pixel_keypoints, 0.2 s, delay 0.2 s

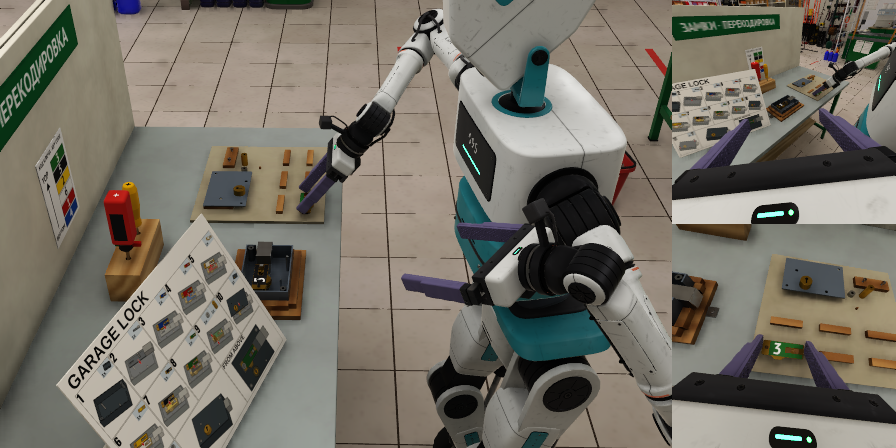R -74 -64 1802, -60 64 48, 2 -59 81, 77. L 156 48 1156, -64 -6 77, 67 -54 52, 128. Base. Camera 1043, 0 -81 -59

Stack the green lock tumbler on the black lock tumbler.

R497397486466465489467434485 B500500500
